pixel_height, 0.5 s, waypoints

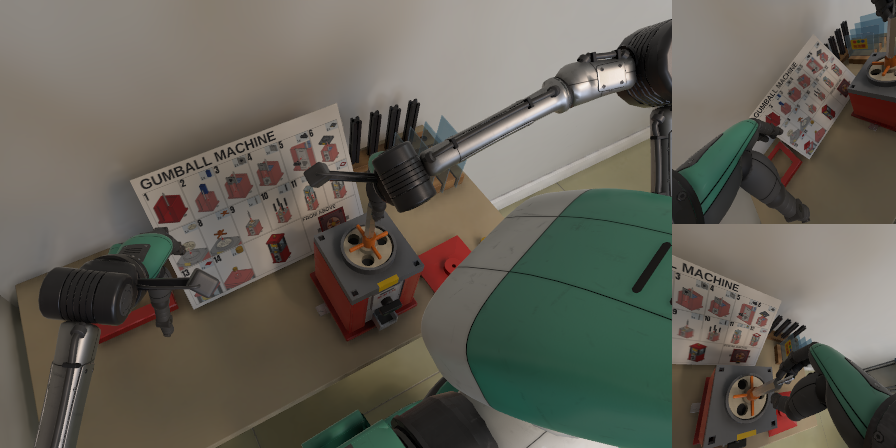R 72 611 447, 0 100 0, 6 0 100, 20, tips 16 28 124, 23 63 124, 6 64 125, -10 43 57, -22 41 52. L -227 608 300, -1 100 0, 9 0 -100, 96, tips 15 16 121, 21 -108 123, 4 -110 123, -13 -111 119, -28 -108 100. Base. Camera 925, 1 83 56, 100 -1 0

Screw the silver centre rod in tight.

R376205312501375500505t500498500i501503501m500502500r500499507l501499506 L171286316500500500500t500500500i500496497m500500500r500500500l500500500 B500500500
